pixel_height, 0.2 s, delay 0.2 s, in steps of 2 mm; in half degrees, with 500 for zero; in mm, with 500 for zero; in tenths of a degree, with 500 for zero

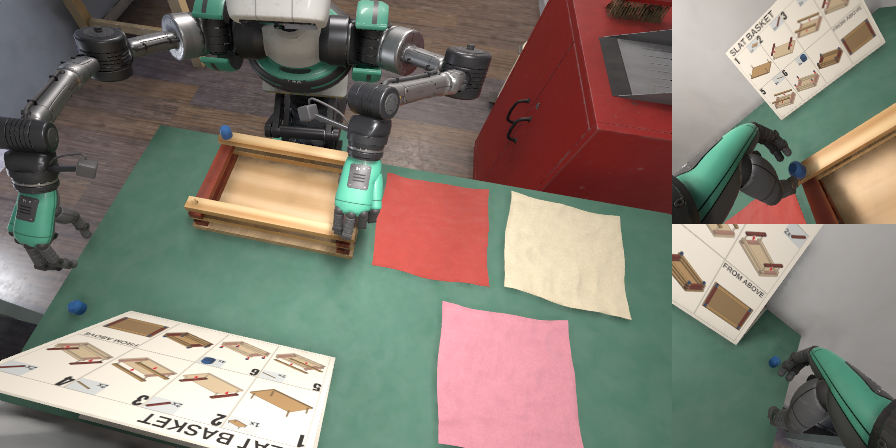R -491 614 281, -1 100 2, -25 2 -97, 45, tips 15 17 124, 24 77 126, 6 77 125, -10 40 66, -21 39 59. L 26 577 325, 0 100 -1, 19 1 98, 29, tips 15 -25 124, 24 -69 125, 7 -69 125, -10 -40 65, -22 -39 58. Base. Camera 1511, 1 88 48, 100 -1 0

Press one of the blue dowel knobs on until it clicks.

R075246448500500500500t500501500i500500500m500500500r500500499l500501500 L346218468500500500499t500499500i500501500m500501500r500500500l500500501 B500500500
